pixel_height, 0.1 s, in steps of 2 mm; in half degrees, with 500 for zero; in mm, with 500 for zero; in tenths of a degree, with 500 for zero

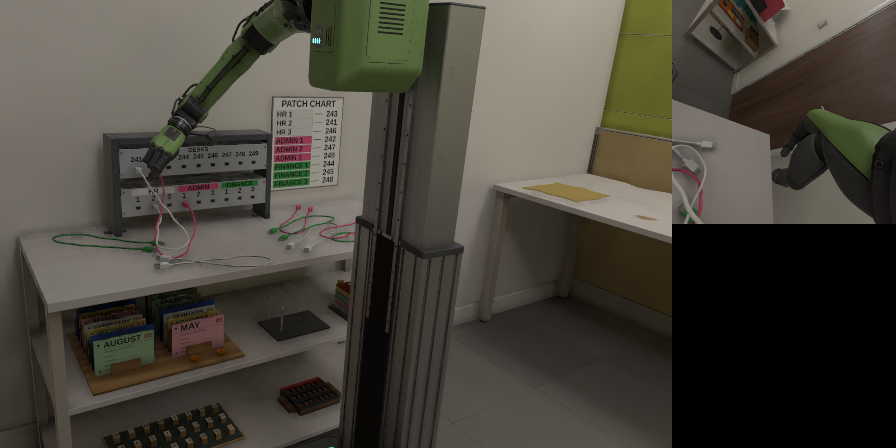R -460 365 1495, -47 88 -10, 1 -10 -99, 11, tips 15 29 125, 15 66 125, 6 43 74, -10 40 66. Base. Camera 1352, 2 30 95, 100 -7 0

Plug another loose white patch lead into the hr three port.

R152175493500500500501t500500500i500500500m500500500r500500500 B438498539
